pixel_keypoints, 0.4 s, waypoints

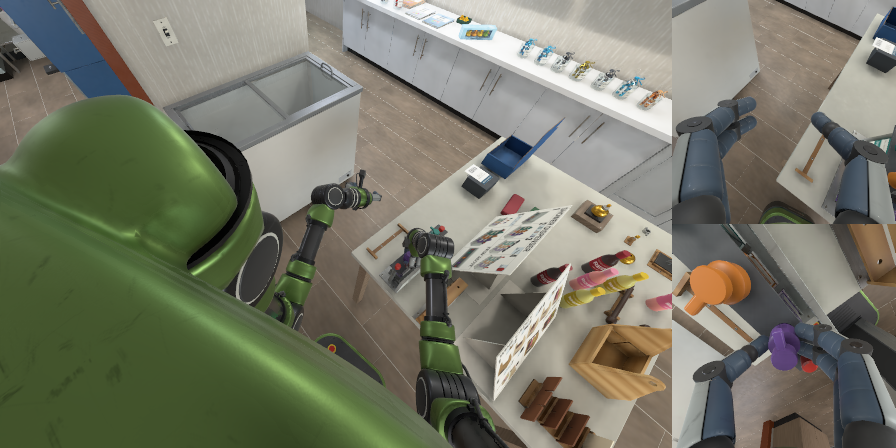R 263 120 900, -1 52 86, 7 85 -52, 26, tips 0 -23 144, 12 20 145, -12 20 146. L 102 -120 889, 26 -29 92, 94 30 -18, 61, tips 0 39 145, 12 -38 147, -12 -38 146. Base. Camera 1008, 0 -51 -86

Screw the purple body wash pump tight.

R580525499566538501575557498t500499500i500503500m500503500 L521459501539455499516444502t500500500i500500500m500500500 B500500500
